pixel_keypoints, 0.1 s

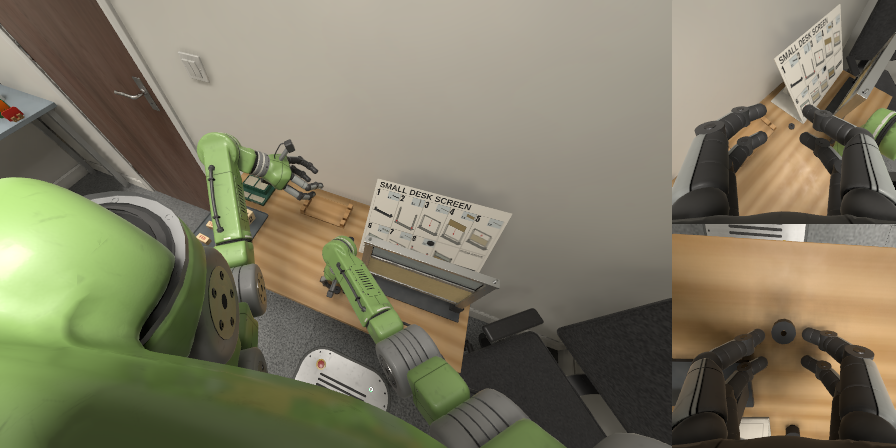R 9 212 908, 0 54 84, -95 -27 17, 41, tips 19 -28 146, 18 28 146, -18 28 147, -18 -29 146. L -67 -119 725, 73 15 66, 29 81 -51, 39, tips 19 28 147, 18 -28 147, -18 -28 147, -18 28 147. Base. Camera 1653, 0 -53 -85

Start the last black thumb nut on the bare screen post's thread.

R502569505512593504493584506t500500500i500501500m500500500r500500500 L438417500478449497473423503i500500500m500500500r500500500 B500500500
